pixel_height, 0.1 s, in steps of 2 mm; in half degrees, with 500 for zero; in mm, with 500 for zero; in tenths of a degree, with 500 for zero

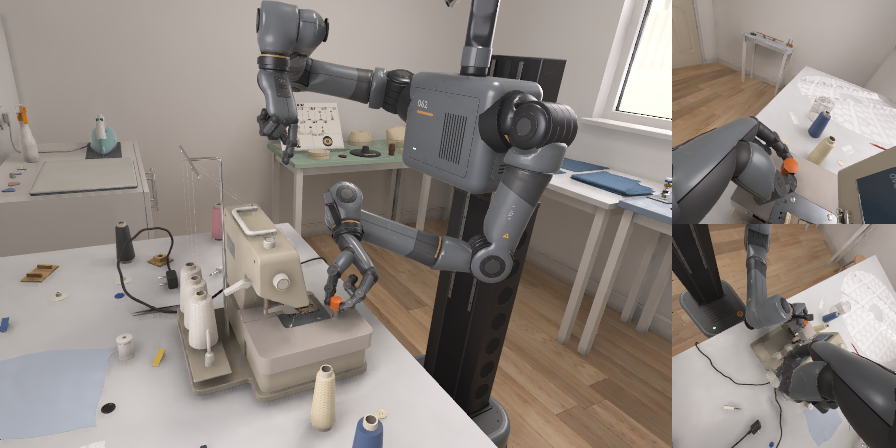R -132 189 907, -44 83 34, 54 55 -64, 0, tips 35 77 95, 30 110 121, 6 40 65, -13 38 60. L 31 439 683, -47 65 -60, -86 -19 47, 6, tips 17 -31 123, 25 -62 125, 6 -45 64, -14 -43 56. Base. Camera 1312, 2 38 92, 100 -6 0

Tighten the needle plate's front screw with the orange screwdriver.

R267137561t500500500i500500500m500500500r500500500 L334301436497507502494t503488497i499511496m500500500r500500500 B500500500
